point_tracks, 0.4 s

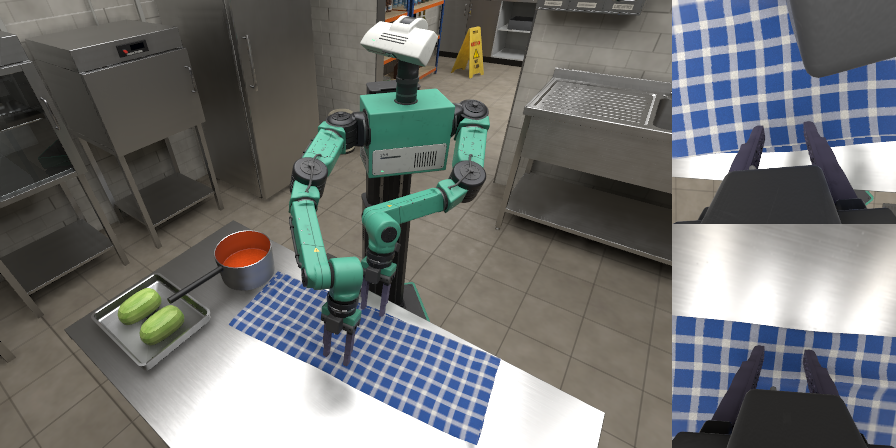R 2 310 895, -8 90 43, -87 -27 40, 42. L 98 221 1001, -7 91 40, -87 -26 43, 42. Camera 831, -4 -79 -61
0: (340.1, 313.7, 0.843)
1: (347.4, 359.8, 0.882)
2: (324.4, 349.1, 0.907)
10: (377.2, 267.3, 0.953)
11: (361.5, 302.6, 1.014)
12: (382.8, 310.9, 0.988)

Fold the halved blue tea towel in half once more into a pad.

0: (342.2, 323.4, 0.855)
1: (349.1, 368.9, 0.893)
2: (326.3, 358.1, 0.918)
10: (374.7, 274.1, 0.968)
11: (358.7, 308.1, 1.030)
12: (379.7, 316.4, 1.005)
